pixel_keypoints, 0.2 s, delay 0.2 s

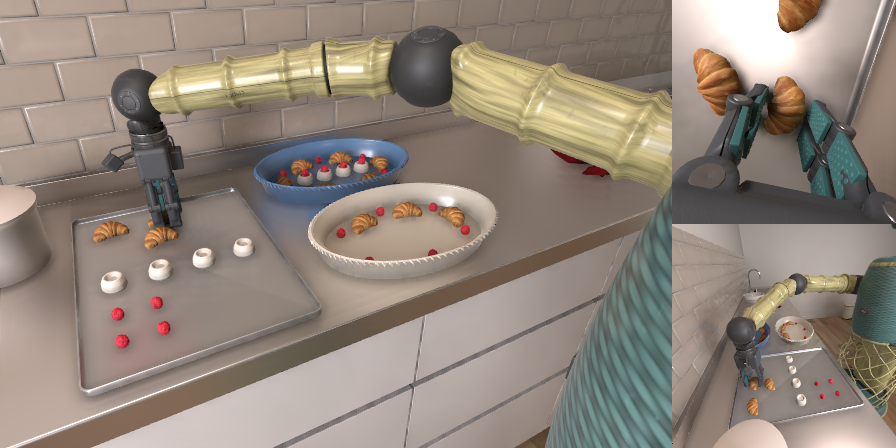R -333 -23 888, 0 85 53, -29 -51 81, 44. Base. Camera 475, 1 -85 -53

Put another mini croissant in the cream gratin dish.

R318397501331491504332471497 B500500500
